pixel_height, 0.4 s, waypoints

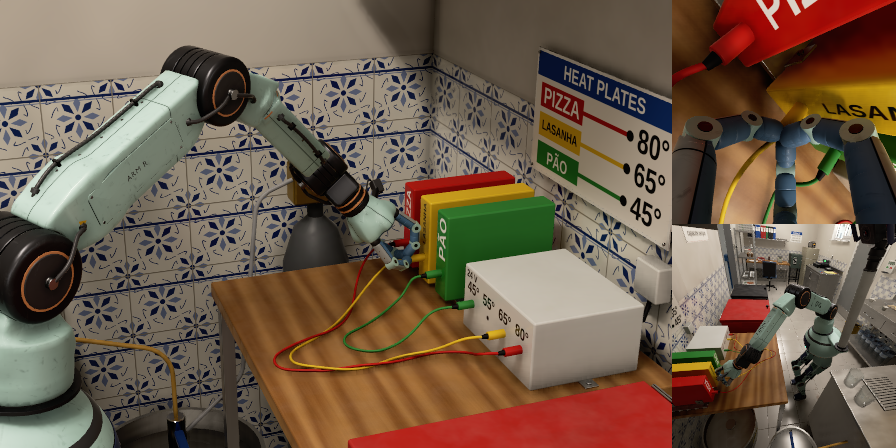R 130 761 1722, 64 75 15, 56 -32 -76, 0, tips 0 -9 133, 3 3 130, -9 7 135. Base. Camera 817, 0 37 93, 100 0 0

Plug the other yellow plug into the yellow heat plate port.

R406256059500500500519t500491499i511506502m493502498 B500500500
